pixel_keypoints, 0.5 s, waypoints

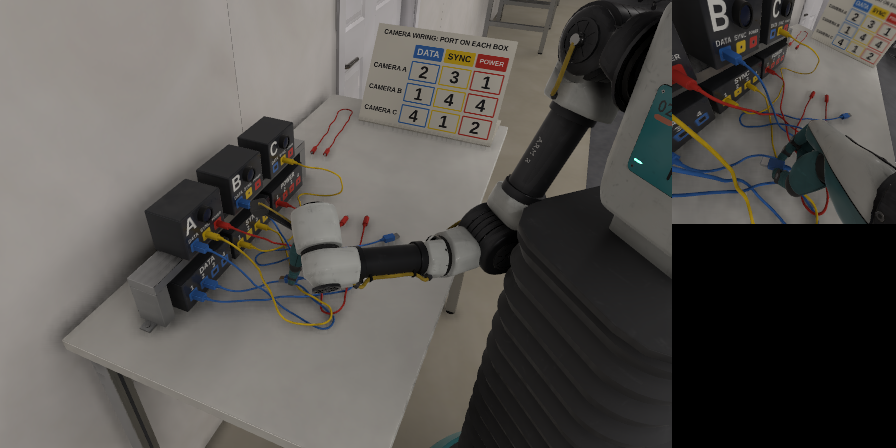R -79 99 961, -34 76 55, 29 -47 83, 3, tips 15 33 124, 16 58 126, 7 45 62, -10 43 56, -22 41 51. Base. Camera 722, 1 -79 -62

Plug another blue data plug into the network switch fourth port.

R449517519420566538425558530t502513496i501487495r500500500l500500500 B500499500
